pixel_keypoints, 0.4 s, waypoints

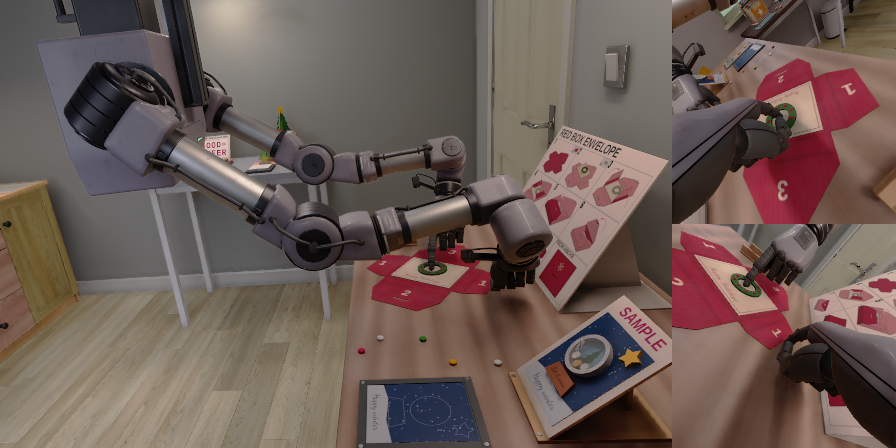R 322 146 861, 15 91 38, 24 -41 88, 0, tips 33 78 95, 26 110 122, 5 40 64, -11 38 59, -27 36 55. L 246 71 1075, 9 91 40, 28 -41 87, 0, tips 33 -78 94, 27 -116 119, 5 -40 64, -11 -37 59, -27 -36 55. Base. Camera 456, -10 -94 -33

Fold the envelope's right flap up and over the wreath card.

R663528504664617500663606506t500500500i500500500m500500500r500500500l500500500 L600481502600545507599552507t500500500i498522506m500500501r500501501l500500500 B500500500
